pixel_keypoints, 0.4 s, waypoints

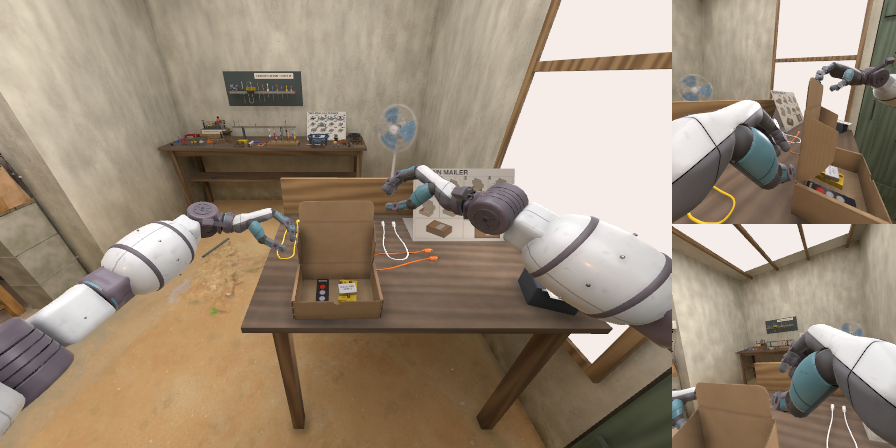R 150 -75 661, -74 30 60, 3 -88 48, 37, tips 21 29 153, 30 86 154, 6 87 154. L -157 55 763, 72 69 11, -62 70 -34, 24, tips 21 -36 153, 29 -80 155, 6 -80 155. Base. Head 0 31. Camera 1413, 0 -85 -52

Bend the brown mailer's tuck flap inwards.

R586424448547463494547429476t500500500m501501499 L427481500446532522456519511t500500500i500500500m500500500 B500500500
